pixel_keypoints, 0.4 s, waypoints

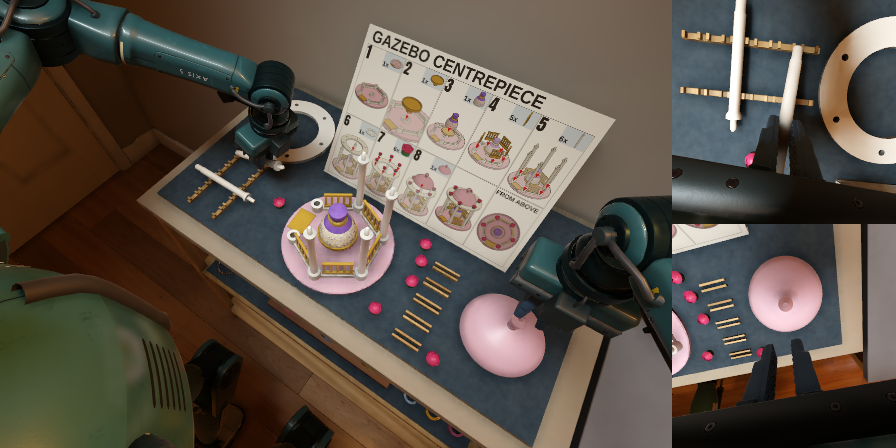R 256 117 478, 0 52 85, 82 48 -30, 17. L -146 -130 748, -24 37 90, 66 -62 43, 12. Base. Camera 647, 0 -53 -85

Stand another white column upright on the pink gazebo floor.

R749578500 L437314454453395436441404439 B500500500
